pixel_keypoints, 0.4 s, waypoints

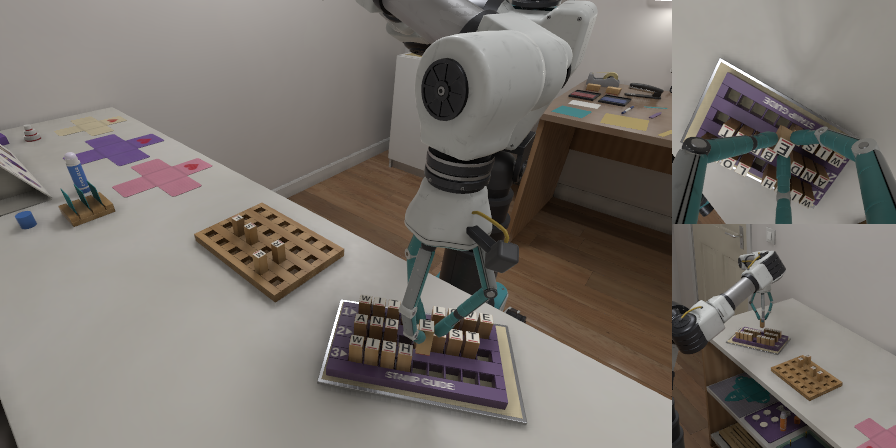R 113 127 476, 0 84 55, -98 -12 18, 17, tips 0 -14 199, 13 7 200, -14 8 200. Base. Camera 477, 0 -83 -56

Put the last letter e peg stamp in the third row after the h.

R600574546595681543578677538t500503499i492497498m507499498 B500501500
